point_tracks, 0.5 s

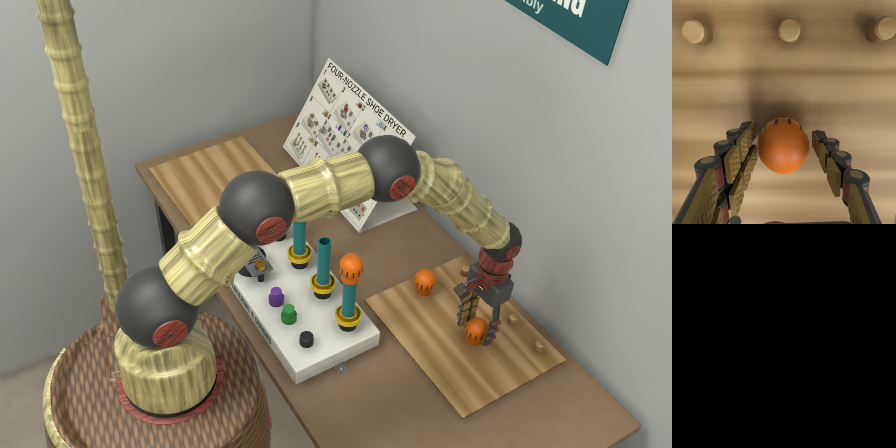R 322 235 1727, -5 73 68, 55 59 -59, 60. Base. Camera 2144, 4 -73 -69
0: (486.2, 291.2, 1.646)
1: (465.3, 314.9, 1.751)
2: (488.3, 338.3, 1.704)
base: (0.000, 0.000, 0.000)

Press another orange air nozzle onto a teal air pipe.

0: (486.2, 290.4, 1.644)
1: (467.9, 316.9, 1.744)
2: (485.5, 334.7, 1.708)
